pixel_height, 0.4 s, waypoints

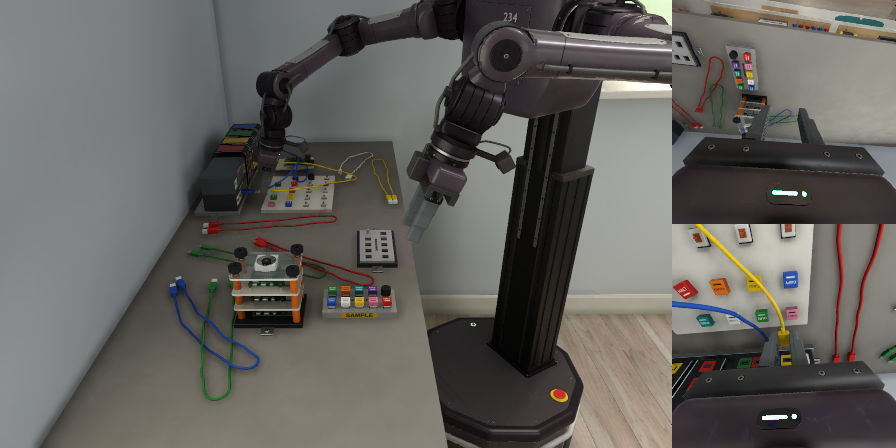R -213 583 1317, -23 97 1, -3 0 -100, 15. L 109 392 723, -38 93 0, -1 -1 -100, 40. Base. Camera 640, -1 47 88, 100 3 0

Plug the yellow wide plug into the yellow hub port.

R252193041500500501485 L412225249501500500500 B500500500
